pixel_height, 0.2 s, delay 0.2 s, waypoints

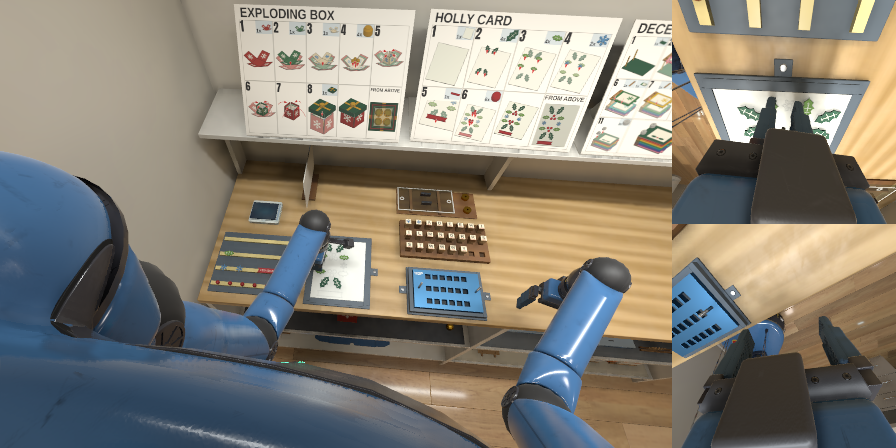R 529 803 241, 0 100 0, 92 0 -39, 94. L -53 890 415, 0 100 0, 23 0 97, 24. Base. Head 23 58. Camera 919, 0 85 53, 100 0 0

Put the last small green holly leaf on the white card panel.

R541309117 L295256045500492500508 B499500500
